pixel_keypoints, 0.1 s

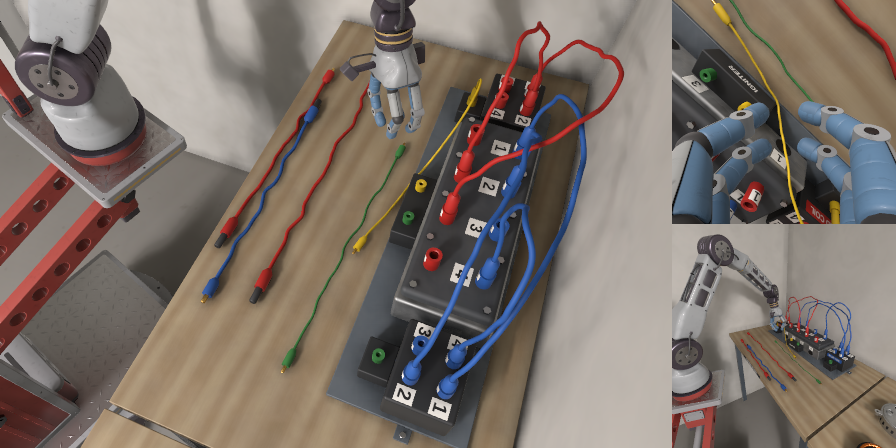R 106 -180 945, 10 70 71, -36 -64 68, 24, tips 18 -20 146, 18 20 147, -18 20 147, -18 -20 147. Base. Camera 852, 1 -53 -85

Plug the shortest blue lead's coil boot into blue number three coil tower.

R535276491539383485526365485t500499500i500500500m500500499r500500499 B500500500
